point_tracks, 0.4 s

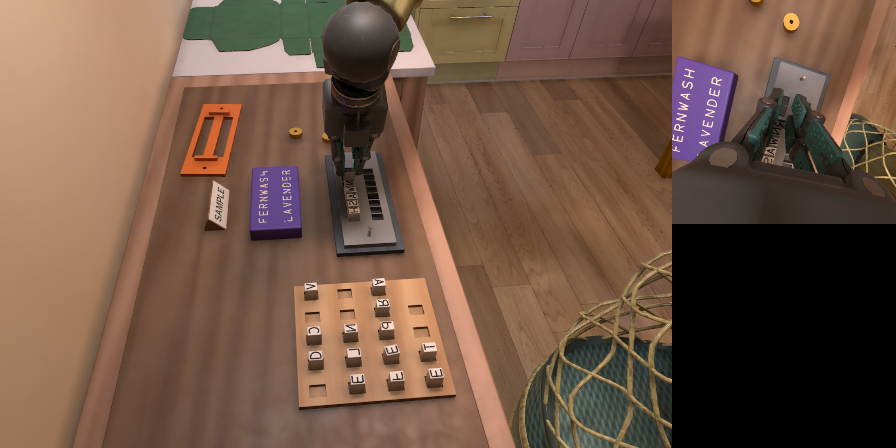R 19 -104 798, -4 44 90, 100 -6 7, 15. Camera 555, 1 -71 -70
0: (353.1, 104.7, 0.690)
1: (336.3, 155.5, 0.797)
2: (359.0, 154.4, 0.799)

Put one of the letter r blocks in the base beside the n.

0: (351.8, 110.6, 0.696)
1: (337.1, 159.9, 0.803)
2: (356.5, 158.8, 0.806)
